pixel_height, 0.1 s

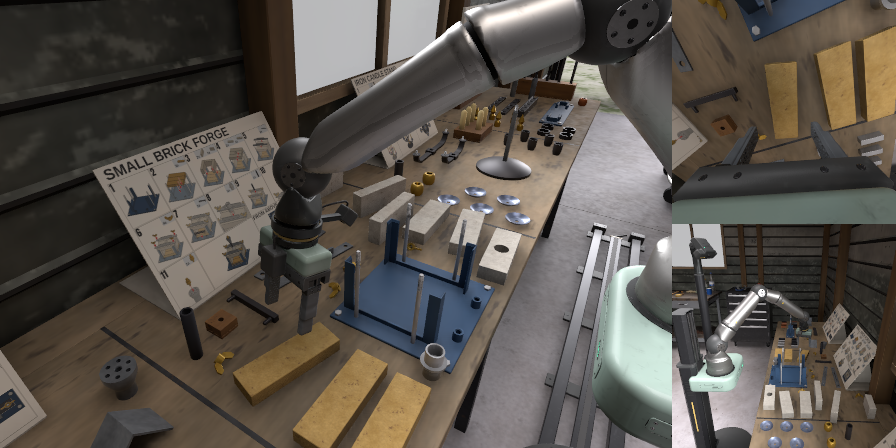R -72 438 474, -13 98 -11, 66 0 -75, 75. Base. Camera 556, 0 52 86, 100 0 0

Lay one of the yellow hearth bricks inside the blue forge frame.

R287325088500502501500
